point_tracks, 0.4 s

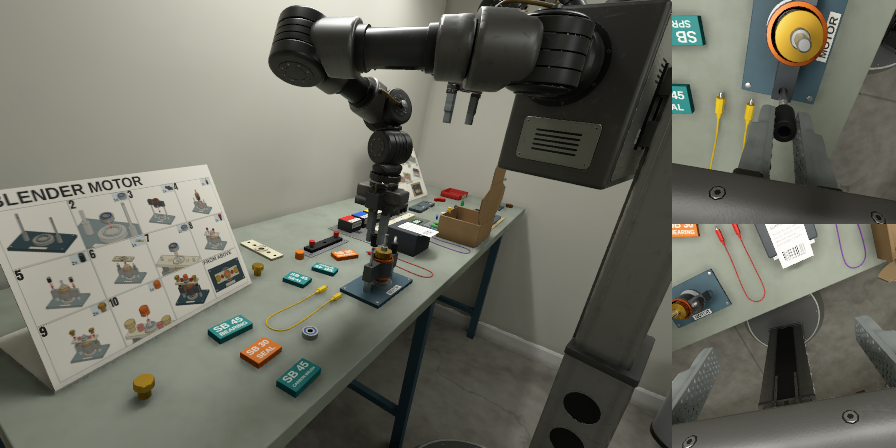R 338 -288 1013, -11 94 32, 72 -15 68, 110. L 91 31 854, -12 94 32, 80 28 -53, 16. Base. Camera 447, 11 -94 -32
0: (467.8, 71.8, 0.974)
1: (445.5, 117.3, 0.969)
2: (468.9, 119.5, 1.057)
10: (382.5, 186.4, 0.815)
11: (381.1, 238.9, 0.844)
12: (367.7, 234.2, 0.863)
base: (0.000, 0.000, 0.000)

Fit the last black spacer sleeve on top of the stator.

0: (467.8, 71.7, 0.974)
1: (445.5, 117.2, 0.969)
2: (469.0, 119.5, 1.057)
10: (381.7, 190.5, 0.818)
11: (377.3, 241.6, 0.852)
12: (370.0, 239.0, 0.862)
